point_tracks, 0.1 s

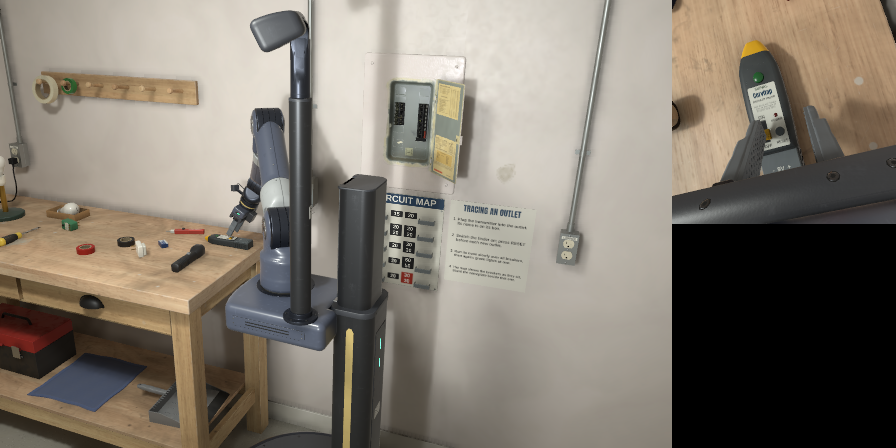R -381 24 2150, -49 74 45, 35 -31 88, 41. Base. Camera 806, 2 -94 -34
0: (246.0, 205.0, 2.095)
1: (228.2, 232.1, 2.123)
2: (236.5, 226.9, 2.176)
base: (0.000, 0.000, 0.000)

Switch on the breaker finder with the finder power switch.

0: (245.0, 207.3, 2.099)
1: (227.3, 234.3, 2.127)
2: (235.6, 229.1, 2.181)
